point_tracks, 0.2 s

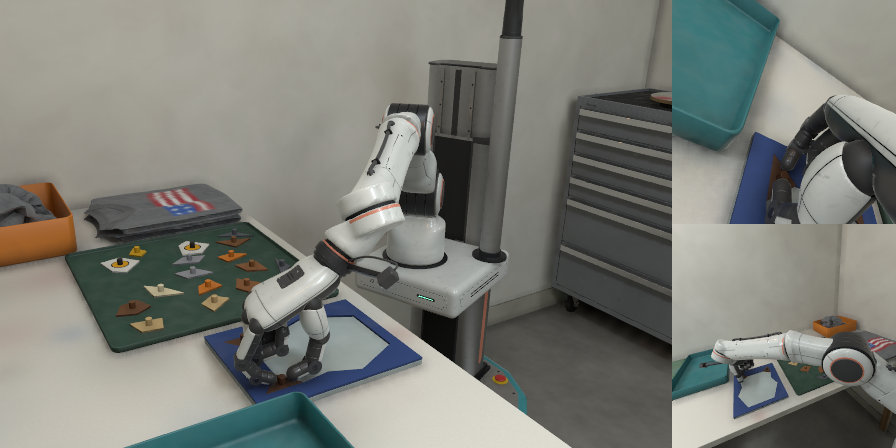R -84 238 976, -6 94 34, -94 5 -33, 5, tips 24 48 154, 25 84 157, 10 64 91, -15 60 82, -31 59 74. Base. Camera 575, 1 -94 -35
0: (282.0, 309.9, 0.935)
1: (287.2, 380.0, 0.980)
2: (271.3, 382.2, 0.972)
3: (0.024, 0.048, 0.154)
4: (0.025, 0.084, 0.157)
5: (0.010, 0.064, 0.091)
6: (-0.015, 0.060, 0.082)
7: (-0.031, 0.059, 0.074)
base: (0.000, 0.000, 0.000)

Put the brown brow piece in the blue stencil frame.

0: (281.7, 304.9, 0.933)
1: (287.4, 375.3, 0.978)
2: (270.6, 377.6, 0.969)
3: (0.024, 0.047, 0.154)
4: (0.025, 0.087, 0.157)
5: (0.009, 0.063, 0.099)
6: (-0.015, 0.060, 0.087)
7: (-0.031, 0.057, 0.079)
